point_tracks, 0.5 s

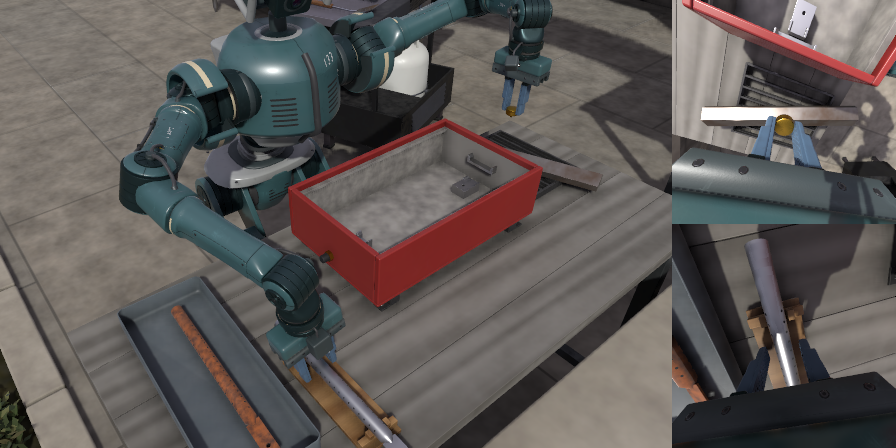R -30 227 943, 15 70 69, 78 -52 36, 42. L 395 -262 1293, 1 78 63, -71 -44 56, 24. Base. Camera 799, -2 -78 -62
0: (302.2, 319.3, 0.859)
1: (301.3, 374.6, 0.931)
2: (331.3, 351.4, 0.954)
10: (522.7, 53.8, 1.218)
11: (503.7, 102.4, 1.305)
12: (521.1, 108.8, 1.281)
base: (0.000, 0.000, 0.000)

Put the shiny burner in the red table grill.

0: (302.2, 319.3, 0.859)
1: (311.5, 366.7, 0.939)
2: (321.4, 359.1, 0.946)
10: (522.6, 53.7, 1.217)
11: (508.4, 104.2, 1.298)
12: (516.3, 107.1, 1.287)
